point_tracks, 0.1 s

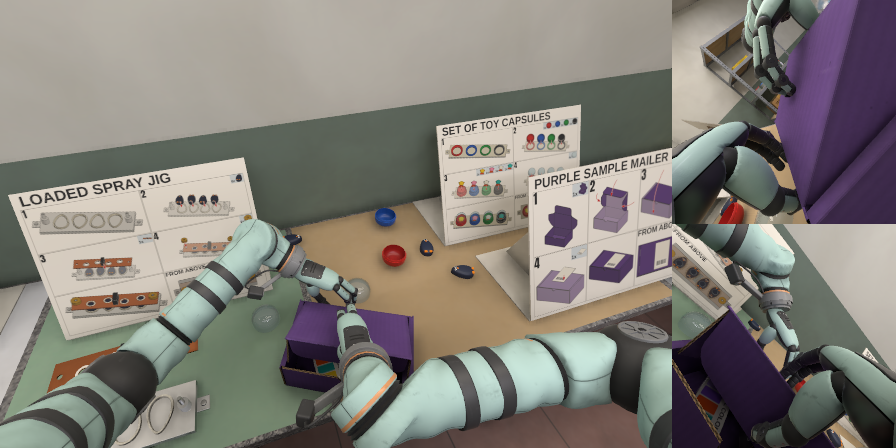R 19 194 528, -1 49 87, -8 -87 49, 53, tips 13 6 104, 18 72 105, 3 71 105. L 3 162 637, 35 75 57, -91 11 41, 33, tips 13 -17 105, 17 -62 105, 3 -62 105. Base. Camera 1407, -1 -74 -67
0: (350.0, 324.5, 0.424)
1: (348.7, 364.2, 0.510)
2: (344.4, 317.9, 0.546)
3: (0.013, 0.006, 0.104)
4: (0.018, 0.072, 0.105)
5: (0.003, 0.071, 0.105)
10: (313.3, 263.4, 0.569)
11: (324.8, 303.9, 0.648)
12: (348.7, 303.7, 0.626)
13: (0.013, -0.017, 0.105)
14: (0.017, -0.062, 0.105)
15: (0.003, -0.062, 0.105)
base: (0.000, 0.000, 0.000)

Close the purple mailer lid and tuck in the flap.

0: (351.3, 341.0, 0.423)
1: (348.4, 363.5, 0.522)
2: (345.2, 326.9, 0.545)
3: (0.013, 0.012, 0.104)
4: (0.017, 0.072, 0.106)
5: (0.004, 0.071, 0.105)
10: (313.3, 263.5, 0.569)
11: (324.6, 304.0, 0.648)
12: (348.8, 303.8, 0.626)
14: (0.018, -0.063, 0.104)
